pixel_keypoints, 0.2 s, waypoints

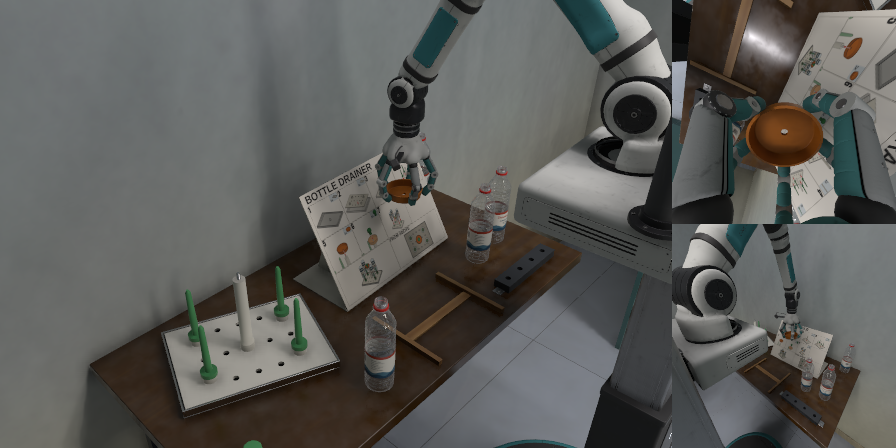R 162 -81 1478, 3 83 55, -30 -52 80, 81, tips 0 -47 146, 46 -15 146, 29 39 146, -29 40 146, -46 -15 147. Base. Camera 997, -2 -84 -54

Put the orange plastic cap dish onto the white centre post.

R551387479553470482548442477t500511497i485505496m490487496r510486496l516505496 B500501500
